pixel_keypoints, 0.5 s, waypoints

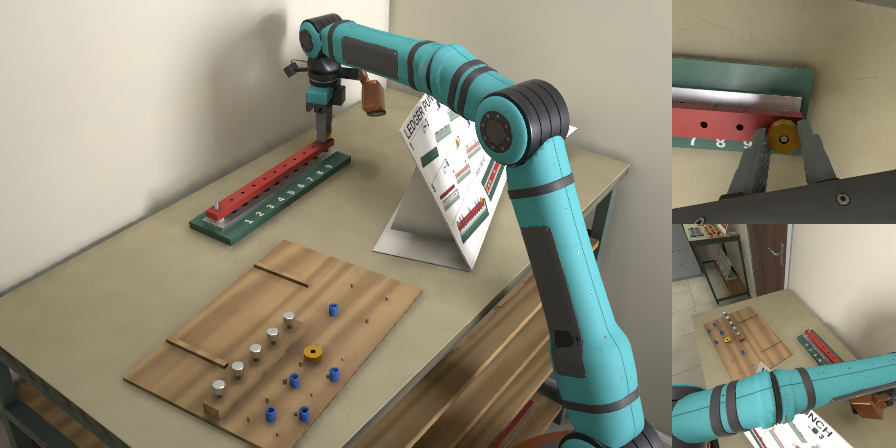R -26 -205 1770, 0 83 55, 30 -53 80, 27. Base. Camera 878, 0 -83 -55

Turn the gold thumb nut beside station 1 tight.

R487289500486366506489360494 B500500500
